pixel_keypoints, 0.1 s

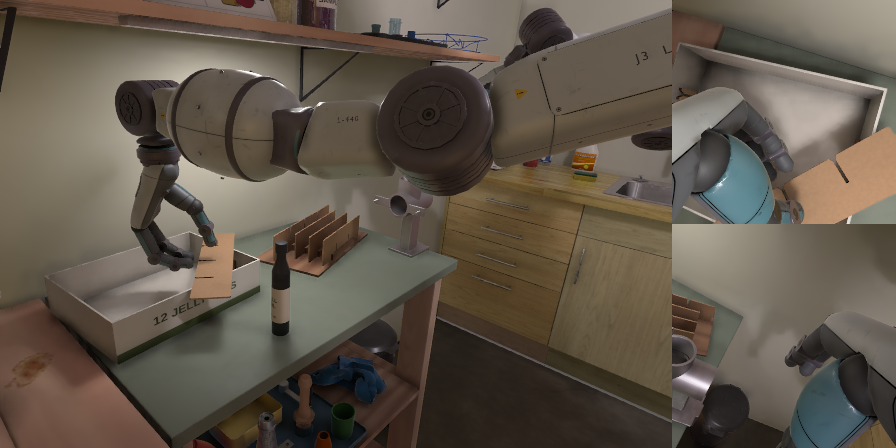R 317 -201 999, -5 94 34, -66 -29 69, 119, tips 21 -14 152, 30 130 154, 6 130 155. L -253 42 768, 56 72 41, 80 -60 -4, 32, tips 21 -32 153, 30 -84 154, 6 -84 154. Base. Camera 408, 5 -94 -34

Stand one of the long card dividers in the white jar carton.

R641292500 L312461500374521500349548500t500501500i500500500m500500500 B500500500
